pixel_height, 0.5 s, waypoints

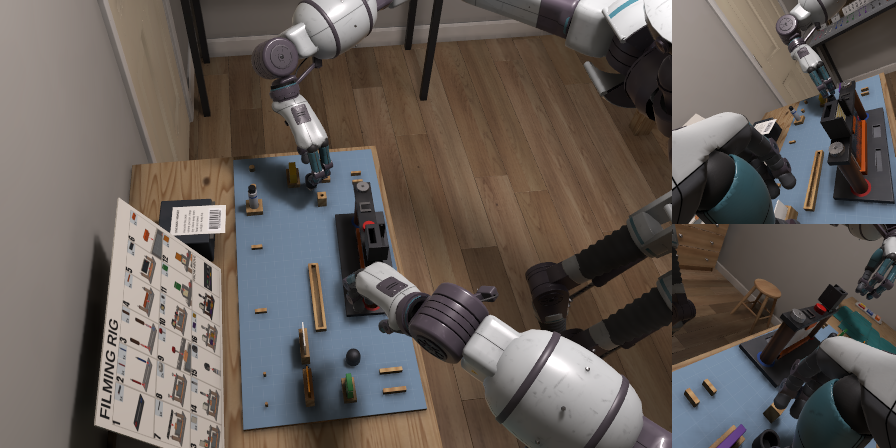R -40 1083 994, 2 100 -5, 45 -6 -89, 42, tips 22 28 153, 34 89 154, 9 90 154. L 80 965 549, -11 99 12, 63 17 -75, 32, tips 21 -31 153, 34 -84 155, 9 -84 154. Base. Camera 1167, 1 79 61, 100 -1 0

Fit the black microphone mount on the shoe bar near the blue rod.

R310165083500500500504t499497501i500502500m500501501 L373347189504540501500t500500500i500500500m500501500 B500500500
